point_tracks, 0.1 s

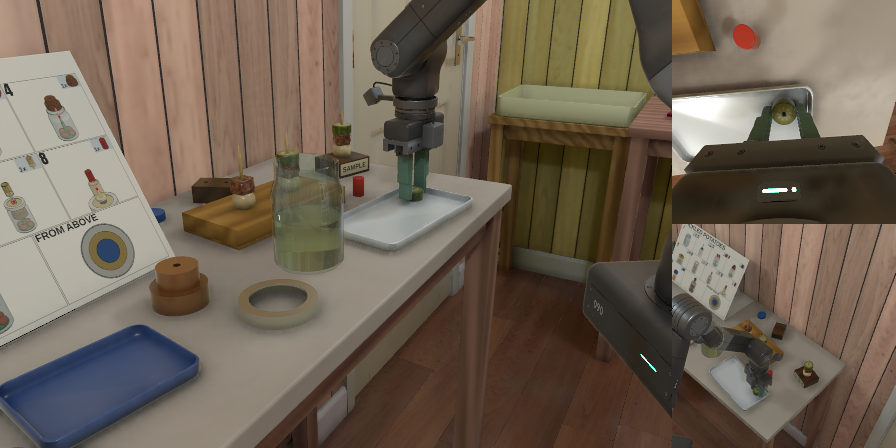R 127 -58 1007, 2 93 37, 62 -30 72, 35. Camera 340, -2 -93 -37
0: (413.8, 115.9, 0.963)
1: (402.8, 192.1, 0.988)
2: (420.4, 183.6, 1.027)

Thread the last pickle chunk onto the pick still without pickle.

0: (413.5, 111.4, 0.960)
1: (403.0, 187.7, 0.986)
2: (419.7, 179.8, 1.023)
